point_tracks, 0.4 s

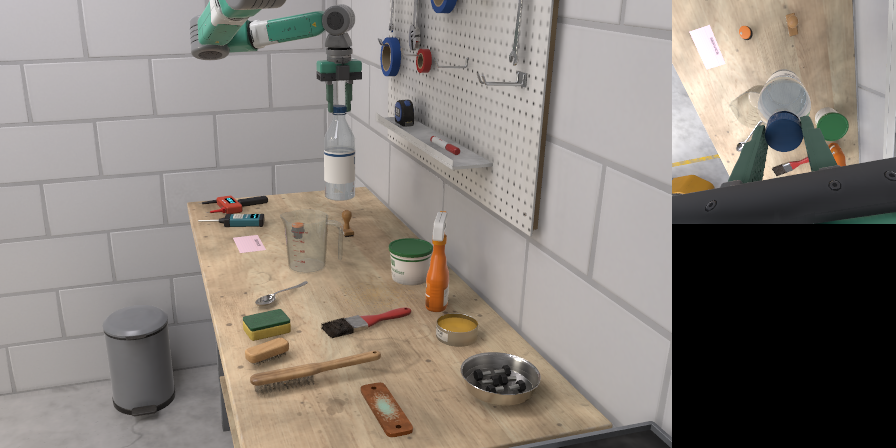R 9 -308 1889, 1 94 35, 97 -10 24, 36. Base. Camera 783, -1 -94 -35
0: (338.1, 60.0, 1.848)
1: (328.0, 106.8, 1.883)
2: (348.6, 105.6, 1.896)
base: (0.000, 0.000, 0.000)

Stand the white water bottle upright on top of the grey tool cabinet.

0: (338.2, 59.3, 1.847)
1: (329.9, 106.1, 1.883)
2: (346.9, 105.1, 1.894)
base: (-0.058, -0.001, -0.001)
